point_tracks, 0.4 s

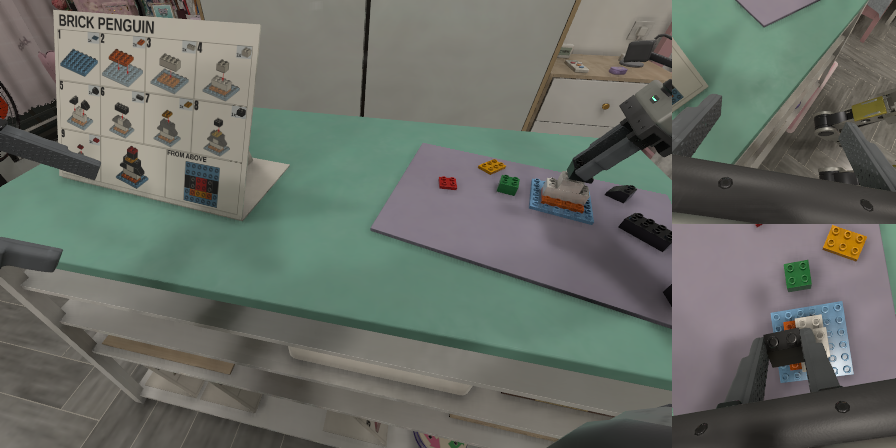R 389 -92 488, -43 53 73, 41 -61 68, 30. L -241 -17 279, 75 30 59, 25 70 -67, 110. Base. Camera 355, 0 -75 -67
0: (680.2, 101.2, 0.401)
1: (587.2, 171.9, 0.471)
2: (582.8, 156.4, 0.506)
10: (-164.1, 143.9, 0.208)
11: (35.4, 261.3, 0.235)
12: (84.9, 162.9, 0.322)
base: (0.000, 0.000, 0.000)

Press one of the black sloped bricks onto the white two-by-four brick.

0: (705.8, 100.8, 0.406)
1: (607.9, 165.2, 0.489)
2: (606.3, 159.1, 0.503)
10: (-163.8, 143.6, 0.208)
11: (35.6, 261.1, 0.235)
12: (85.0, 162.8, 0.322)
